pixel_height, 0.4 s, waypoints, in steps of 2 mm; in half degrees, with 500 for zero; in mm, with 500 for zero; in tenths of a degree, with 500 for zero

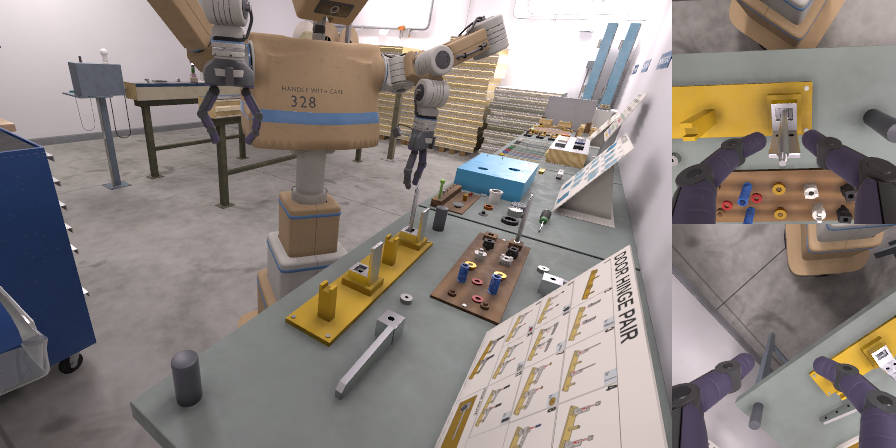R -203 165 747, 0 100 0, 97 0 25, 50, tips 0 -34 146, 0 33 147. L 237 297 952, -4 100 1, 57 1 82, 30, tips 0 23 146, 0 -23 146. Base. Camera 1311, 3 42 91, 100 -8 0

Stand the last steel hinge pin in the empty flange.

R232136573500499500501t500499499i500500500 L426164533501484500501t500500500i500499500 B500500501
